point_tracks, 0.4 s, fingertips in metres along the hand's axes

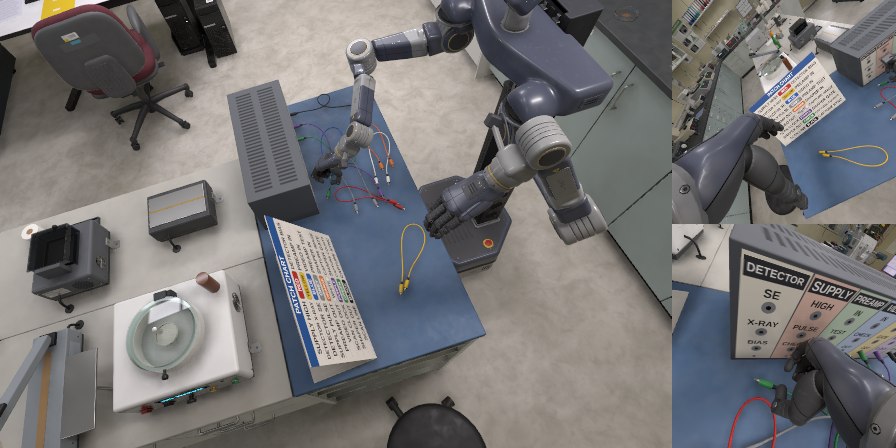R -29 -141 1313, 6 66 74, -97 -15 21, 11, tips 17 29 107, 18 65 108, 6 43 74, -10 40 66, -21 39 60. L 256 -20 806, 13 45 88, 95 -30 2, 96, tips 15 12 123, 21 -106 124, 4 -106 125, -13 -107 122, -28 -104 102. Base. Camera 1994, -12 -45 -88
0: (323.9, 155.7, 1.224)
1: (331.0, 183.4, 1.310)
2: (322.6, 182.3, 1.316)
3 thumb: (0.017, 0.029, 0.107)
4 index: (0.018, 0.065, 0.108)
5 middle: (0.006, 0.043, 0.074)
6 ring: (-0.010, 0.040, 0.066)
7 little: (-0.021, 0.039, 0.060)
10: (463.3, 183.4, 0.700)
11: (478.8, 205.8, 0.807)
12: (427.9, 221.7, 0.805)
13 thumb: (0.015, 0.012, 0.123)
14 index: (0.021, -0.106, 0.124)
15 middle: (0.004, -0.106, 0.125)
16 ring: (-0.013, -0.107, 0.122)
17 little: (-0.028, -0.104, 0.102)
base: (0.000, 0.000, 0.000)

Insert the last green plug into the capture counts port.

0: (324.4, 165.8, 1.255)
1: (331.9, 192.3, 1.340)
2: (323.5, 191.6, 1.346)
5 middle: (0.006, 0.044, 0.074)
7 little: (-0.021, 0.039, 0.059)
10: (463.2, 183.6, 0.700)
11: (478.7, 205.8, 0.807)
12: (427.8, 221.7, 0.805)
